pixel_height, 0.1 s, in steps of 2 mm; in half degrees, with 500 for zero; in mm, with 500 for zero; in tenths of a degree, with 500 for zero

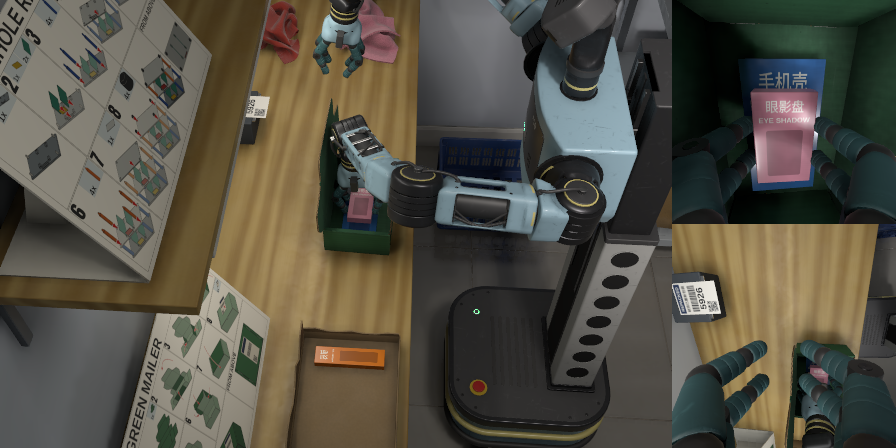R -35 1164 1376, -13 99 2, 98 13 -13, 30, tips 19 -23 131, 19 23 131, -19 23 131, -19 -23 131. L 11 1396 1170, 9 100 -1, 99 -9 -13, 51, tips 19 34 131, 19 -33 131, -19 -34 131, -19 33 131. Base. Camera 2235, -3 78 62, 100 3 0

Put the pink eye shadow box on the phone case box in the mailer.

R336064535500500500499t500500500i500500500m500500500r500500500 L360202419500500500485t500499500i500502500m500501499r500498500
